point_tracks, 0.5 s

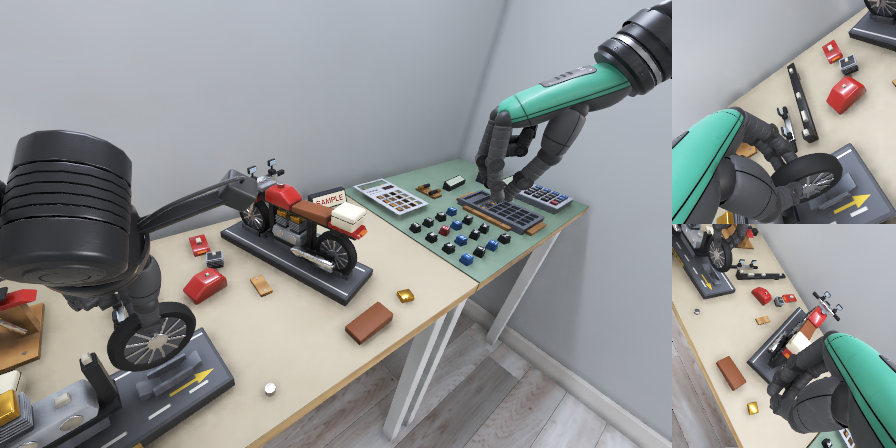R 197 -40 342, -7 84 54, -93 -25 27, 0, tips 16 43 124, 24 53 126, 6 50 125, -10 42 60, -21 40 55. L -214 102 331, -8 83 55, 68 45 -57, 15, tips 16 -31 124, 24 -61 125, 7 -61 125, -10 -43 56, -22 -42 51. Base. Camera 424, 7 -84 -54
0: (552.3, 74.2, 0.278)
1: (513.5, 190.5, 0.340)
2: (494.9, 186.8, 0.345)
3: (0.016, 0.043, 0.124)
4: (0.024, 0.053, 0.126)
5: (0.006, 0.050, 0.125)
6: (-0.010, 0.042, 0.060)
7: (-0.021, 0.040, 0.055)
10: (108.4, 225.5, 0.265)
11: (150.0, 323.0, 0.321)
12: (140.5, 303.6, 0.341)
13: (0.016, -0.031, 0.124)
14: (0.024, -0.061, 0.125)
15: (0.007, -0.061, 0.125)
16: (-0.010, -0.043, 0.056)
17: (-0.022, -0.042, 0.051)
base: (0.000, 0.000, 0.000)

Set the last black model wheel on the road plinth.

0: (552.2, 74.6, 0.278)
1: (513.5, 190.7, 0.340)
2: (494.9, 187.0, 0.345)
3: (0.016, 0.046, 0.123)
4: (0.024, 0.052, 0.125)
5: (0.006, 0.049, 0.125)
7: (-0.021, 0.040, 0.054)
10: (112.8, 237.6, 0.271)
11: (150.8, 326.8, 0.332)
12: (145.2, 315.5, 0.343)
13: (0.018, -0.051, 0.118)
14: (0.023, -0.052, 0.121)
15: (0.006, -0.052, 0.121)
17: (-0.021, -0.042, 0.051)
